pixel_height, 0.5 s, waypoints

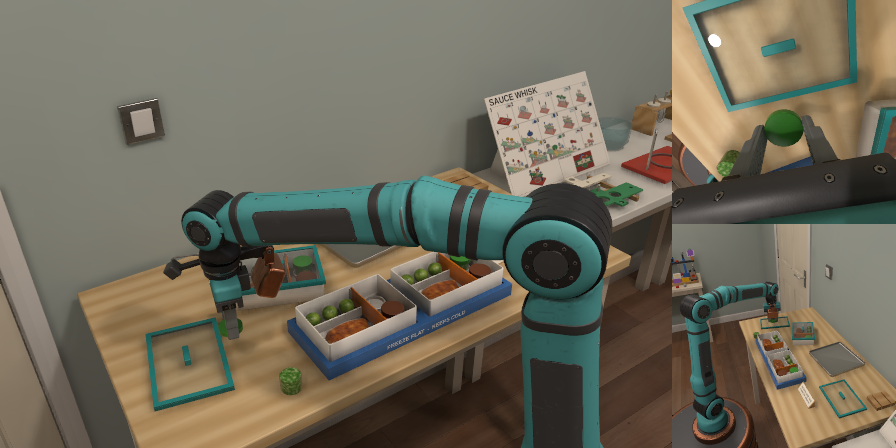R -227 732 888, 0 100 1, -32 -1 95, 44. Base. Camera 812, -2 51 86, 100 4 0

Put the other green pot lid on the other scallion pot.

R284353076500500499490 B500500500
